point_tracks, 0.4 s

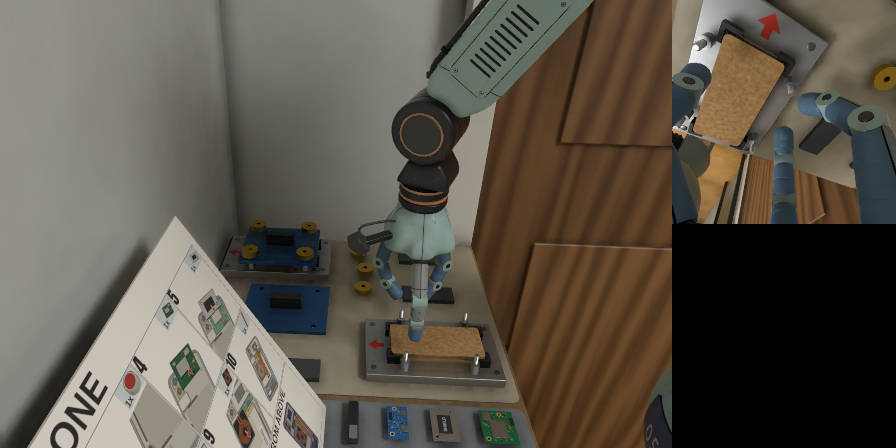R 104 99 727, -1 84 53, 4 -53 84, 59, tips 0 -69 146, 18 11 147, -19 11 148. Base. Camera 519, 2 -86 -50
0: (418.9, 221.3, 0.662)
1: (412.6, 314.1, 0.693)
2: (408.2, 277.1, 0.760)
3: (0.000, -0.069, 0.146)
4: (0.018, 0.011, 0.147)
5: (-0.019, 0.011, 0.148)
base: (0.000, 0.000, 0.000)

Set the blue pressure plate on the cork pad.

0: (326.7, 200.7, 0.696)
1: (324.8, 291.2, 0.723)
2: (328.1, 258.5, 0.791)
4: (0.019, 0.011, 0.148)
5: (-0.019, 0.011, 0.147)
